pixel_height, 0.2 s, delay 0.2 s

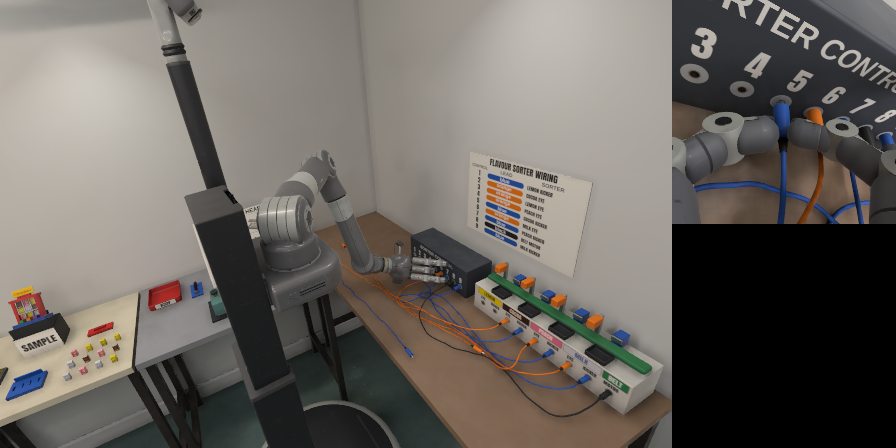R 261 838 1148, 93 35 14, 30 -47 -83, 5, tips 0 -16 157, 30 94 176, 0 13 160, -30 95 176. Base. Camera 882, -6 45 89, 99 14 0

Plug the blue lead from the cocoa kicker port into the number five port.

R428271042499501504507t500496500i500501500m500504500r500500500 B500500500
